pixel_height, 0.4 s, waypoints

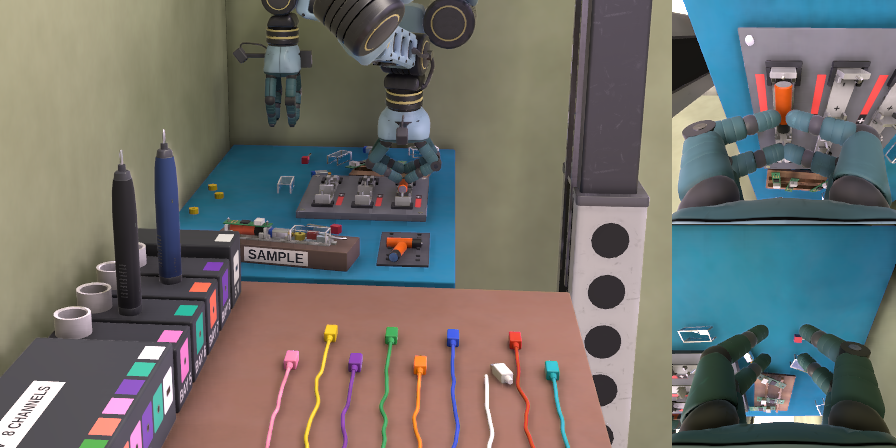R -97 429 2047, 0 100 1, 9 -1 100, 31, tips 18 -24 131, 19 24 131, -19 24 131, -19 -23 131. L 110 485 1779, 1 99 14, -99 0 10, 4, tips 19 9 109, 19 -10 109, -19 -5 107, -19 5 107. Base. Camera 526, 0 30 95, 100 0 0

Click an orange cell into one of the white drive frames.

R283115097500500500499i500500500m500500499r500500500 L403187032500500500497t500492494i500513490m500508494r500492493 B500500500
